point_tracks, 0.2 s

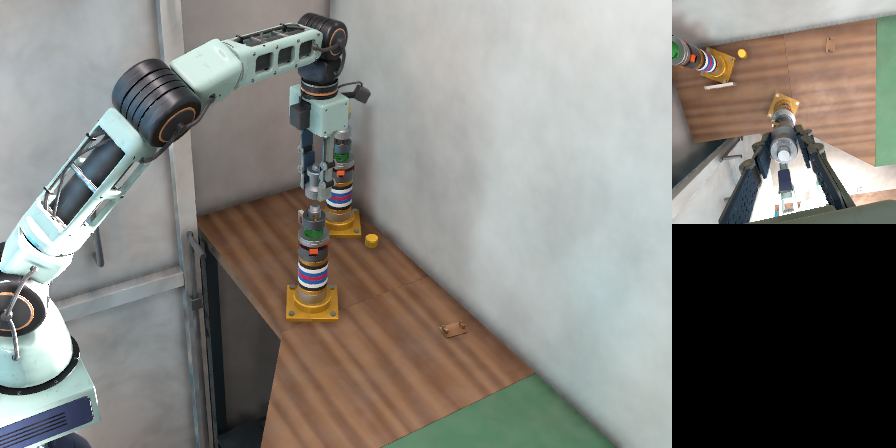R -36 -75 1497, -4 82 57, 62 47 -63, 38. Base. Camera 1092, 4 -82 -57
0: (317.1, 123.2, 1.429)
1: (305.6, 174.9, 1.516)
2: (324.9, 188.9, 1.479)
base: (0.000, 0.000, 0.000)

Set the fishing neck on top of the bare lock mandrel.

0: (315.1, 130.1, 1.434)
1: (306.4, 182.0, 1.518)
2: (321.5, 193.3, 1.489)
